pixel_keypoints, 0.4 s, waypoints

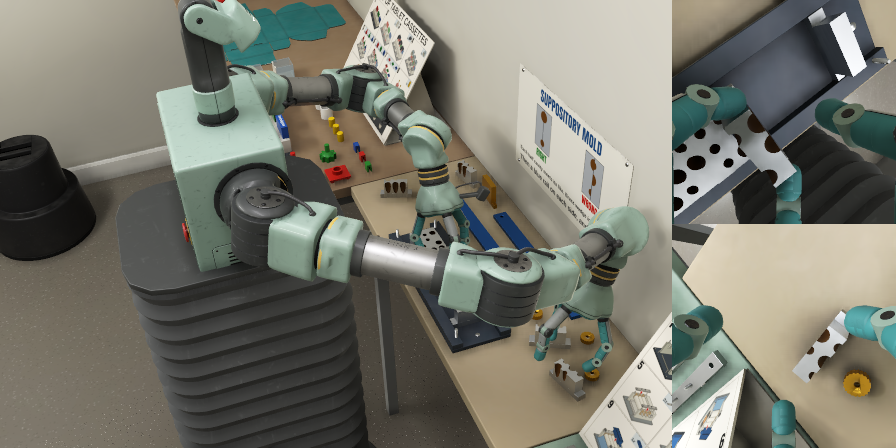R 390 219 1404, -28 87 41, 81 -1 58, 85, tips 0 -51 147, 44 25 147, -44 25 147. L 225 60 1623, 20 95 23, 21 19 -96, 53, tips 0 31 145, 34 -15 146, -33 -15 146. Base. Camera 1164, -10 -79 -61

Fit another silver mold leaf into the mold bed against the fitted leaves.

R754603496704692497746684497t500500500i500500500m500500500 L599458500615547505605538496t500500500i488502498m511502498 B500500500
